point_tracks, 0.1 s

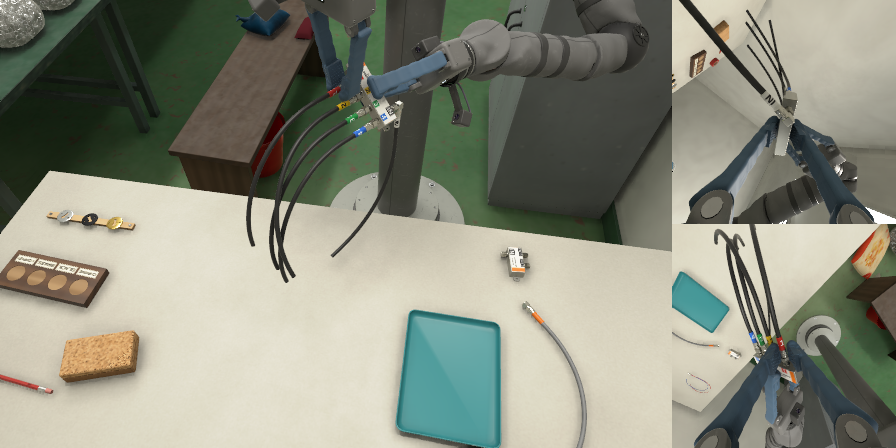R 10 -197 690, 8 58 81, -65 -58 48, 10. L 54 -195 715, -79 40 -47, 44 -16 -88, 16. Camera 753, -4 -62 -78
0: (335.1, 4.0, 0.593)
1: (349.1, 88.8, 0.683)
2: (335.1, 79.3, 0.697)
10: (428.8, 69.3, 0.771)
11: (378.0, 84.9, 0.699)
12: (365.4, 94.7, 0.731)

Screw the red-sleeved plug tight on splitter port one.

0: (334.9, 3.7, 0.593)
1: (351.4, 90.2, 0.681)
2: (332.3, 77.2, 0.701)
10: (428.6, 69.2, 0.772)
11: (375.3, 86.8, 0.706)
12: (368.2, 92.3, 0.724)
